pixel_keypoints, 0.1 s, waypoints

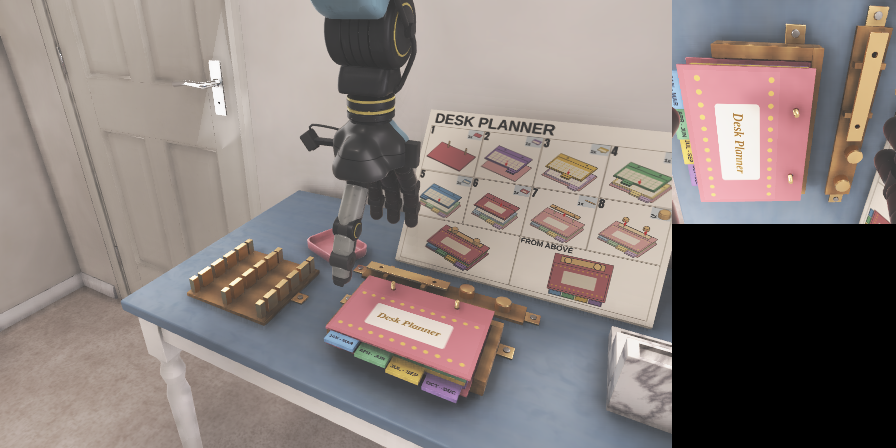R 51 18 625, 4 86 50, 49 -46 74, 150, tips 0 -88 176, 30 86 178, 0 85 178, -30 86 178. Base. Camera 450, -2 -89 -46

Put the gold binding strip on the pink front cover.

R537402517513555529557481505t500511500i500490500m500490500r500490500 B500500500
